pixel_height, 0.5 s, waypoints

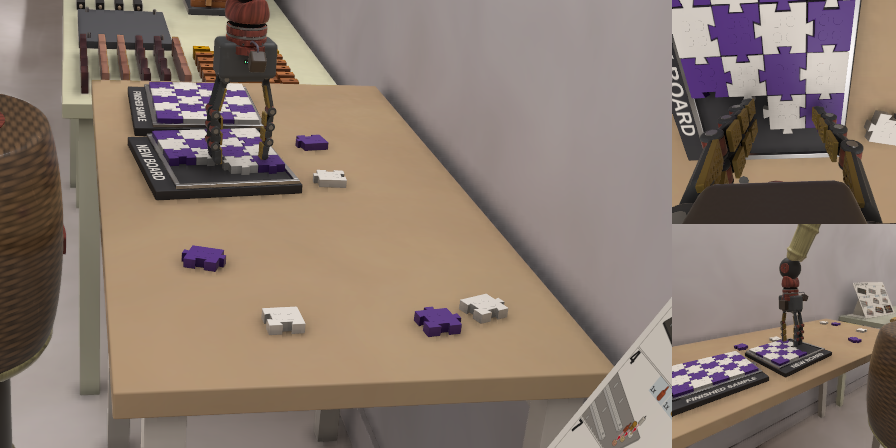R -104 606 1721, 0 100 -1, 94 1 33, 68. Base. Camera 659, 3 39 92, 100 -9 0

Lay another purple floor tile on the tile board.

R249142073500500500500 B500500500
